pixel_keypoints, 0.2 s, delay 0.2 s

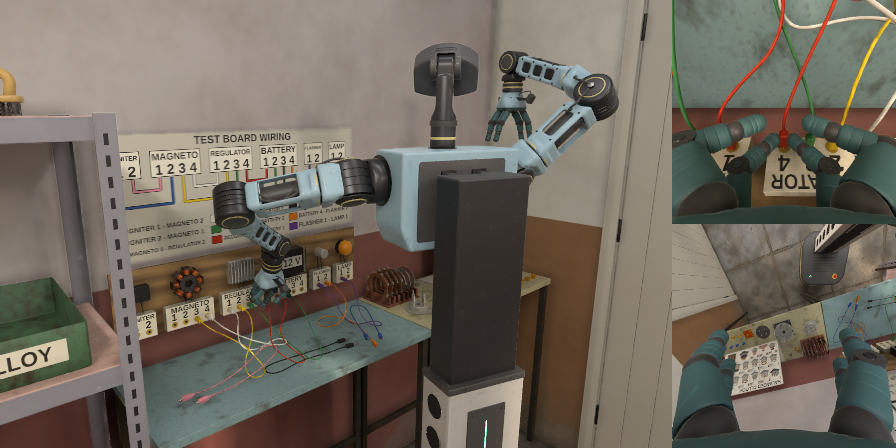R 541 -272 1507, 1 98 22, -93 9 -37, 112, tips 19 -66 131, 19 66 131, -19 66 131, -19 -66 131. L -219 249 1502, -20 87 46, -78 15 -61, 29, tips 19 23 109, 19 -23 109, -19 -11 133, -19 11 133. Base. Camera 692, -1 -98 -22

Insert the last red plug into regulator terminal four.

R674310500 L432569507419620505435614508t500501500i500499500m500518492r500483492 B500500500
